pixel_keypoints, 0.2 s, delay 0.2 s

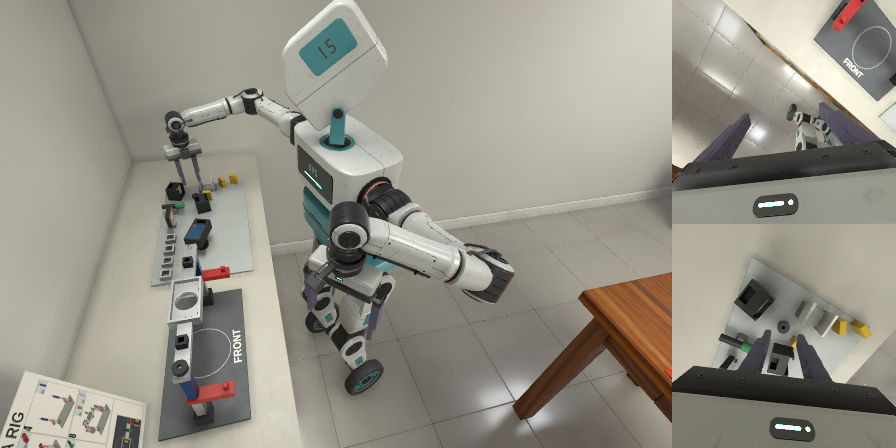R -603 -185 1483, -4 74 67, 83 -35 43, 48. L 10 194 743, -4 74 67, -87 -35 34, 128. Base. Camera 989, 4 -74 -67

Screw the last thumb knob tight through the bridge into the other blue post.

R351412524350451523366444523 L507583500
